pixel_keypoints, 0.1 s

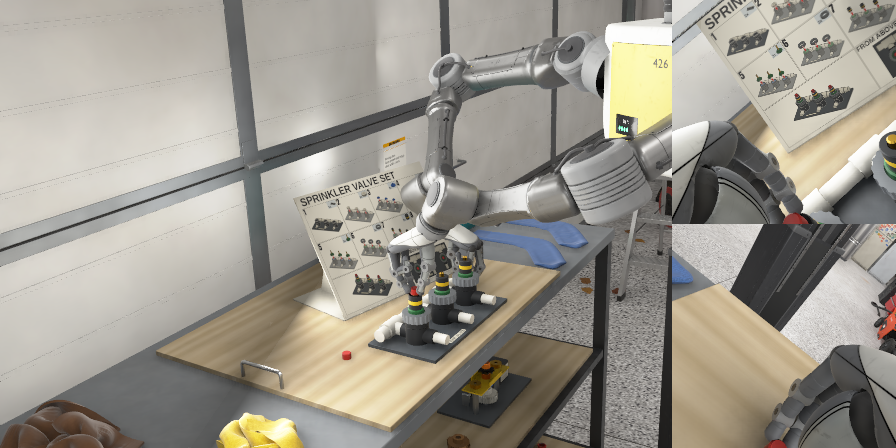R 318 126 1859, 7 95 30, 84 11 -53, 12, tips 16 35 134, 25 62 135, 7 63 135, -11 43 66. L 159 126 1546, 7 95 30, 72 16 -68, 11, tips 16 -35 134, 26 -64 135, 7 -61 135, -11 -47 60. Base. Camera 741, -7 -95 -30

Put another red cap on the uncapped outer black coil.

R627489492624558491632559494t500507498i499497499m500496498r500501497 L574508500581593502573590498t500492498i499504499m500504498r500500500 B500500500
